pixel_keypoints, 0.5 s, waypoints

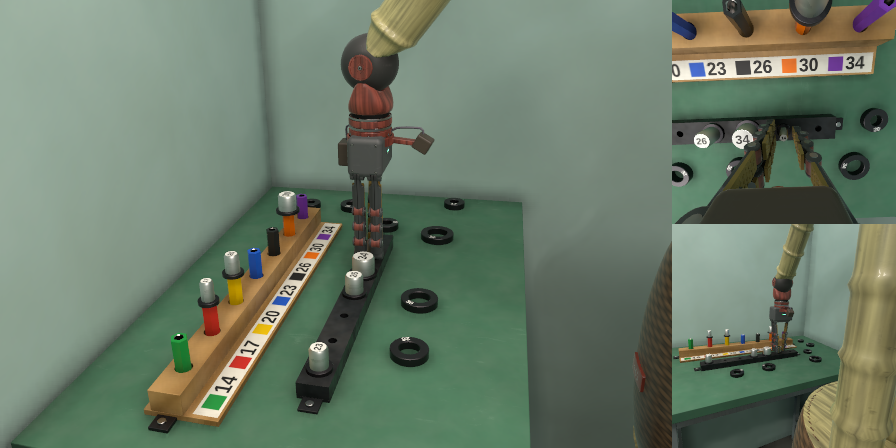R 56 26 977, 3 91 40, 25 -40 88, 27. Camera 1268, -3 -92 -40

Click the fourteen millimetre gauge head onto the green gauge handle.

R534420502533530514536522490
